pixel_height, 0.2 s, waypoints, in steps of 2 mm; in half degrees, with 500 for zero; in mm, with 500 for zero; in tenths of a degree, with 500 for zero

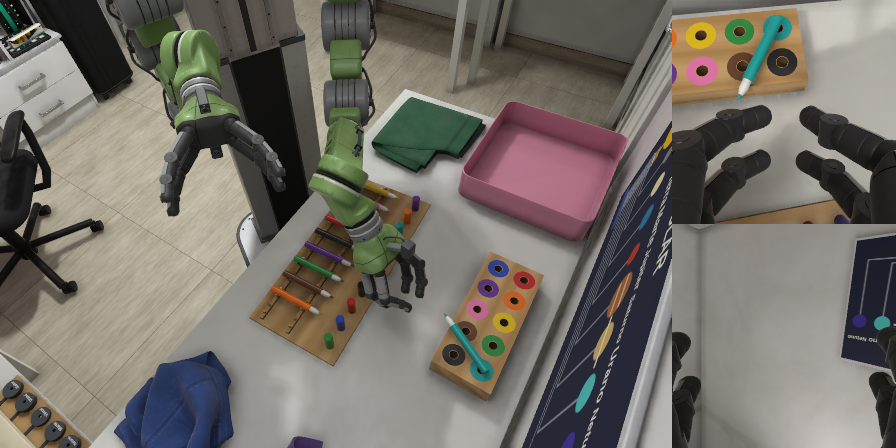R -184 449 409, 30 21 -93, 94 10 33, 126, tips 18 -74 147, 18 74 147, -18 74 147, -18 -74 147. L 70 732 383, 42 82 -38, -67 0 -74, 19, tips 19 18 146, 18 -17 146, -18 -17 146, -18 17 146. Base. Camera 1634, -6 80 60, 100 7 0

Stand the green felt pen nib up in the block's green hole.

R224187592 L384286443517491519491t500494498i500508497m500508497r500492497 B500500500
